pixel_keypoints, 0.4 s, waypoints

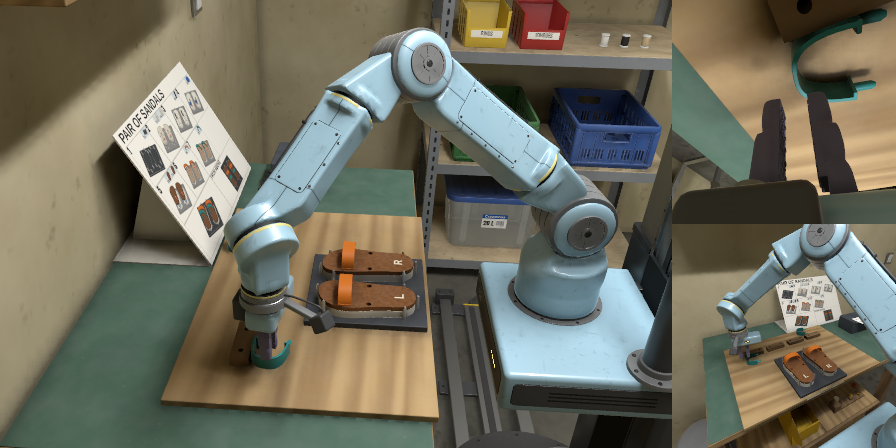R -102 185 961, -2 86 51, 22 -50 84, 15. Camera 718, 2 -86 -52

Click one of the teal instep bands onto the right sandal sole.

R423604523423709525429689519
